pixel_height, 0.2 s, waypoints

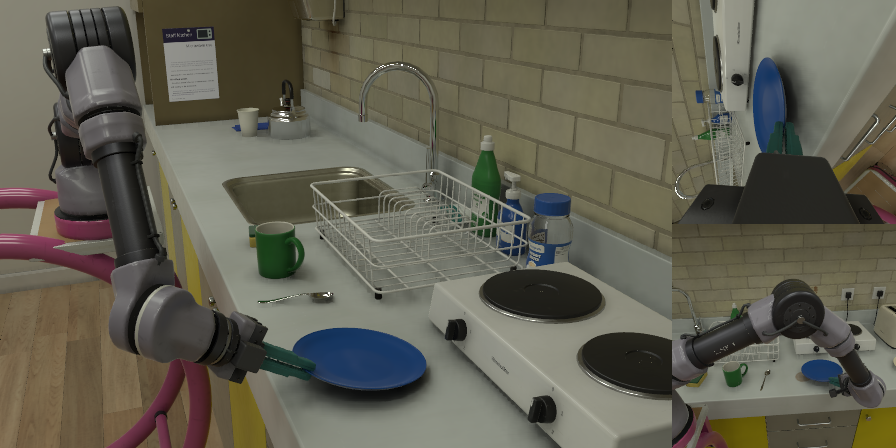R -60 513 896, 70 55 45, -46 83 -30, 3. Camera 549, -1 32 95, 100 3 0

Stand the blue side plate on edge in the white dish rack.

R305349065491500512497
